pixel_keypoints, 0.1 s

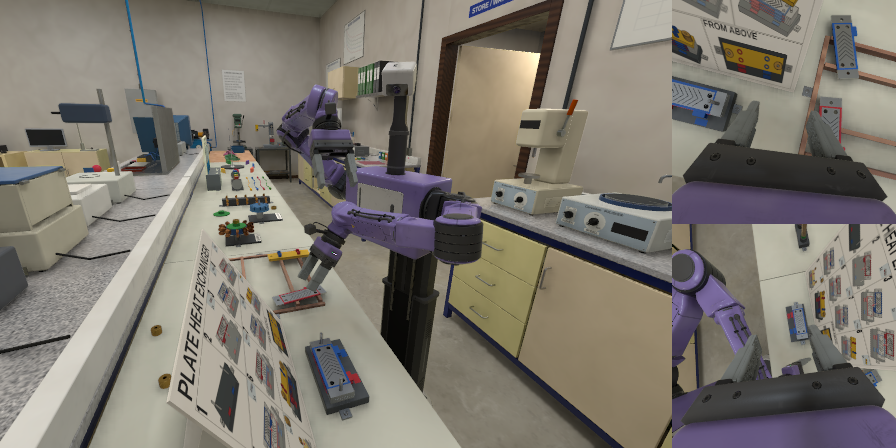R 4 -99 697, 18 95 -26, -95 9 -31, 67. L -80 161 864, -52 86 -1, -42 -24 88, 67. Base. Camera 1505, 2 -94 -33

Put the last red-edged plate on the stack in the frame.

R492367500518433500482436500 L487534574461574573472593583 B500500500
